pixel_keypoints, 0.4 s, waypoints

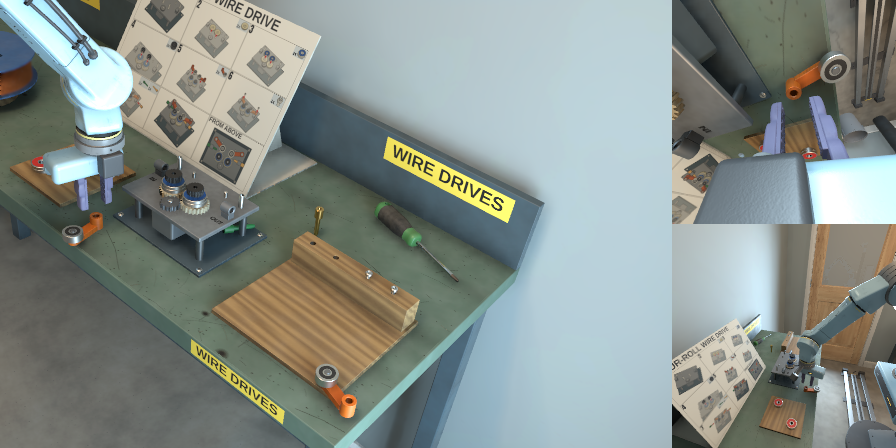R -356 -44 1098, -15 80 59, -75 30 -59, 26. Base. Camera 707, 14 -80 -59

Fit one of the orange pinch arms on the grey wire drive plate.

R262384517280476517253490517
